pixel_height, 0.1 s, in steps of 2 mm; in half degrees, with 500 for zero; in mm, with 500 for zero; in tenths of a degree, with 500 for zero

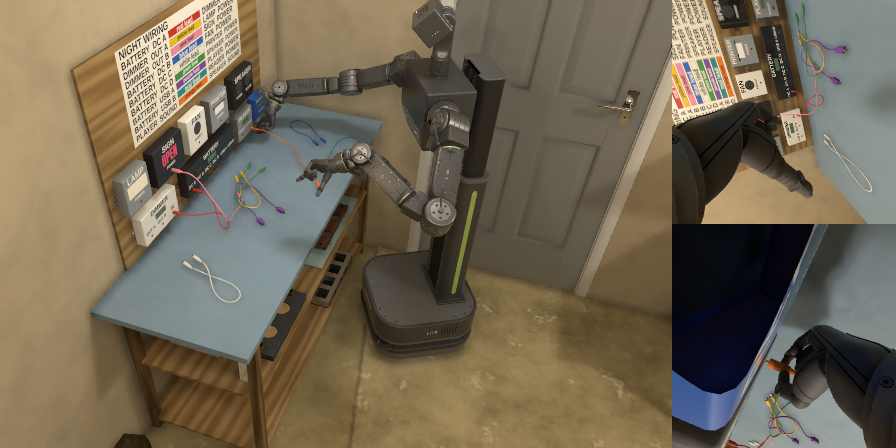R -300 1282 2138, -61 17 -77, 11 98 13, 0, tips 11 30 89, 16 47 92, 5 37 53, -9 36 47, -18 35 43. L -56 1109 1520, -62 57 -53, 65 0 -76, 61, tips 13 11 103, 13 -89 104, 5 -37 62, -9 -33 56, -18 -33 51. Base. Camera 2120, 2 64 77, 100 -3 0

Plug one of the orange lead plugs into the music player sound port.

R251128420500500500500t507521485i505478480m500500500r500499500l500500500 L307185505500500500500t500500500i500500500m500500501r500500500l501500501 B500500500
